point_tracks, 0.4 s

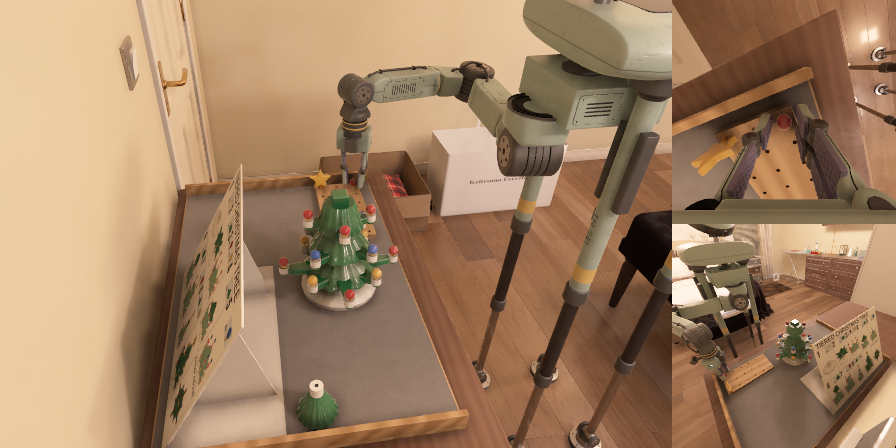R 47 -125 1376, 0 81 59, 97 14 -19, 30. Base. Camera 756, 0 -81 -59
0: (353.4, 136.7, 1.305)
1: (343.2, 175.8, 1.380)
2: (361.5, 178.1, 1.371)
base: (0.000, 0.000, 0.000)

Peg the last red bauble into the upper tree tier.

0: (353.4, 136.6, 1.305)
1: (346.5, 176.2, 1.378)
2: (358.2, 177.7, 1.372)
